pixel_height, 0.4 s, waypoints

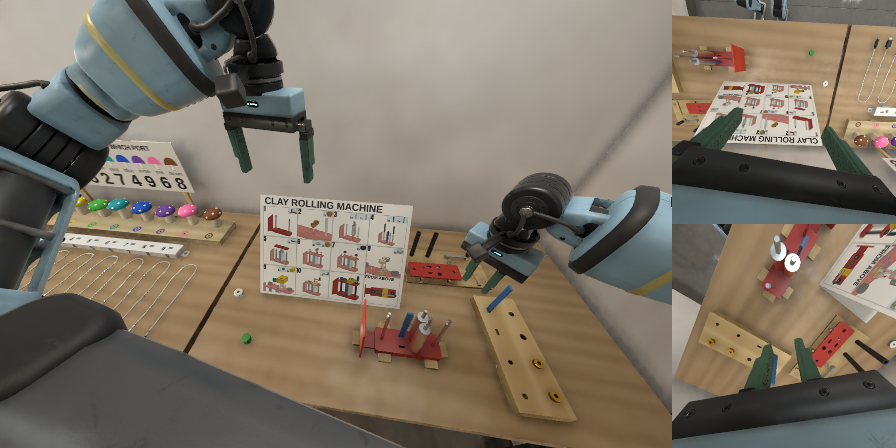R 301 403 281, -1 100 0, -64 -1 77, 30. L -104 181 354, 0 100 0, -95 0 31, 110. Base. Camera 616, 0 65 76, 100 0 0

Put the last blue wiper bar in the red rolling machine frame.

R508278188501432499500 L275168435 B500500500
